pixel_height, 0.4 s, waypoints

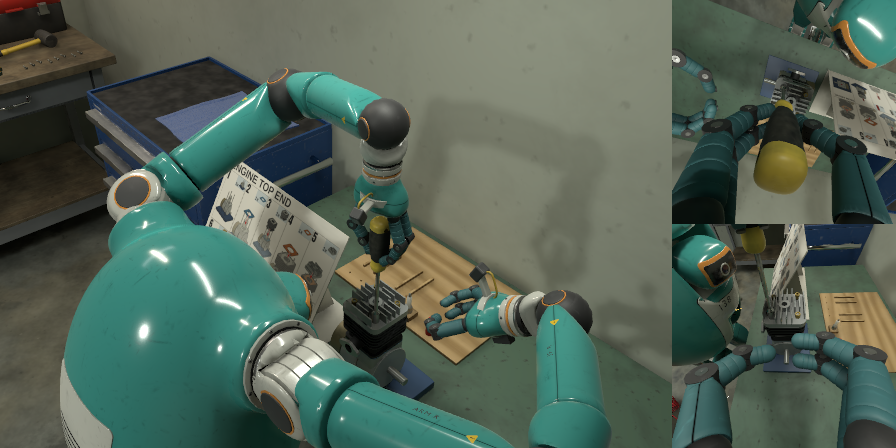R 172 729 729, -59 56 58, 71 1 70, 16, tips 0 -17 129, 12 16 130, -12 16 131. L 72 644 790, 1 100 1, -83 0 56, 16, tips 0 17 144, 12 -17 146, -12 -17 146. Base. Camera 1017, 0 60 80, 100 0 0

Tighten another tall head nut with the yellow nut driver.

R438313287500500500501t500499500i500500500m500500500 L377250372500534500485t500483492i500515495m500514495 B501501500
